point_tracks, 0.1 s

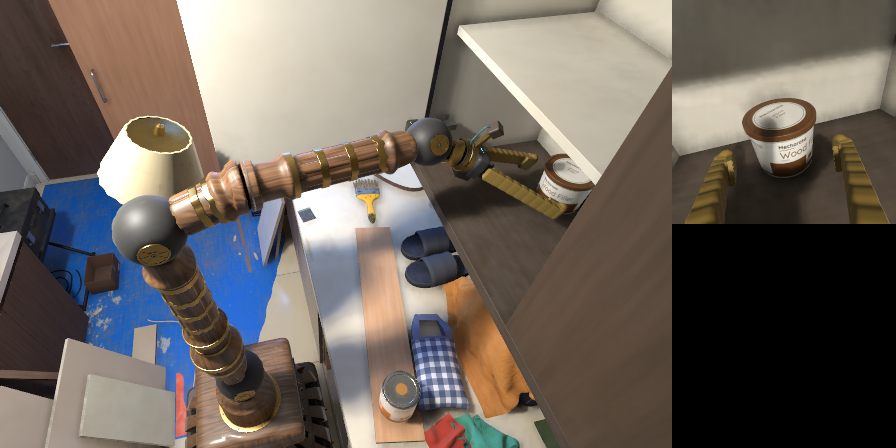R 471 -89 974, 90 24 37, 7 75 -66, 140. Camera 1325, 1 -66 -75
0: (502.0, 169.3, 0.929)
1: (528.6, 161.1, 1.026)
2: (556.1, 209.8, 0.921)

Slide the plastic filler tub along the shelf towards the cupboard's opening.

0: (513.2, 170.6, 0.935)
1: (538.9, 162.2, 1.031)
2: (567.2, 210.8, 0.926)
